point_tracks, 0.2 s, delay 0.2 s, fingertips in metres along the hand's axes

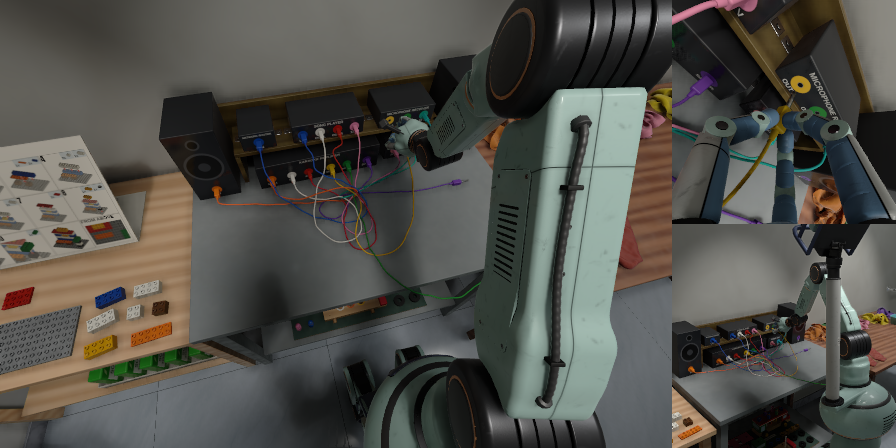R 182 -265 811, -14 -43 89, 81 -56 -15, 8, tips 0 -14 146, 6 3 145, -13 9 146. Base. Head -15 58. Camera 714, 0 -53 -85
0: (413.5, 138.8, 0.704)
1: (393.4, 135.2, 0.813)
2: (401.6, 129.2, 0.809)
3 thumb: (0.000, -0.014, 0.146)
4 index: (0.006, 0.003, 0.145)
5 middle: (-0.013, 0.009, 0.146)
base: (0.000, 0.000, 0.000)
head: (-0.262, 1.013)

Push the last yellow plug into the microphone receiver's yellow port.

0: (412.2, 138.0, 0.710)
1: (393.6, 133.5, 0.818)
2: (399.4, 129.4, 0.815)
3 thumb: (-0.001, -0.009, 0.143)
4 index: (0.006, 0.002, 0.145)
5 middle: (-0.008, 0.002, 0.143)
head: (-0.260, 1.011)
